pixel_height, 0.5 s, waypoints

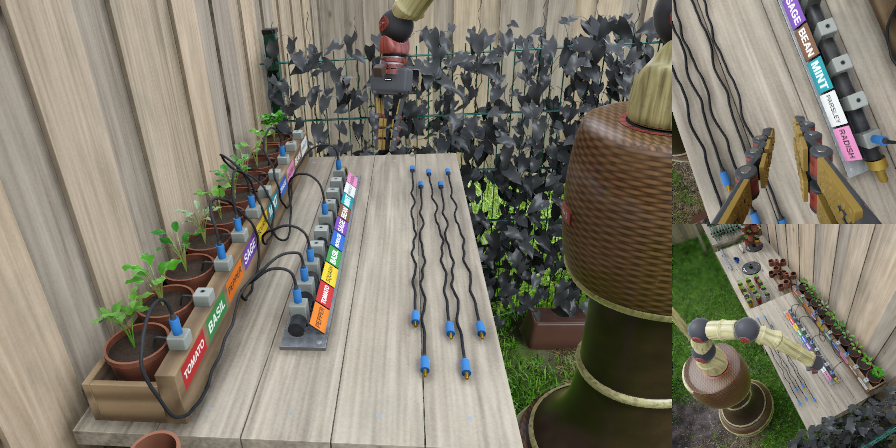R 95 436 1288, -14 95 -28, -90 0 43, 22. Base. Camera 579, -3 45 89, 100 7 0

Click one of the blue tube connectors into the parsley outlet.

R409145080539442492500 B500500500
